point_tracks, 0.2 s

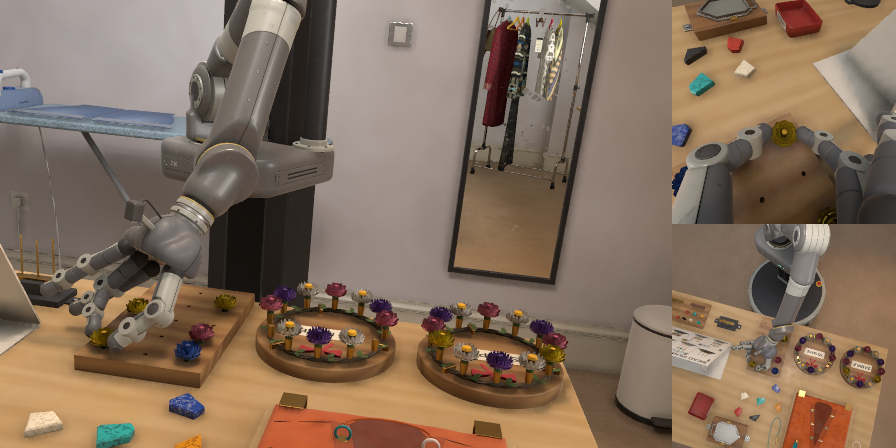R -302 140 894, -50 79 -34, -78 -26 56, 29, tips 0 -27 175, 30 115 165, 0 25 177, -30 116 164. Camera 453, 8 -96 -28
0: (161.7, 254.9, 0.935)
1: (119.4, 334.1, 0.880)
2: (97.6, 321.5, 0.908)
3: (0.000, -0.027, 0.175)
4: (0.030, 0.115, 0.165)
5: (0.000, 0.025, 0.177)
6: (-0.030, 0.116, 0.164)

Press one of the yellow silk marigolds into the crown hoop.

0: (162.7, 244.0, 0.932)
1: (117.0, 320.9, 0.881)
2: (101.6, 312.3, 0.901)
3: (0.000, -0.016, 0.172)
4: (0.030, 0.107, 0.170)
5: (0.000, 0.008, 0.172)
6: (-0.030, 0.108, 0.170)
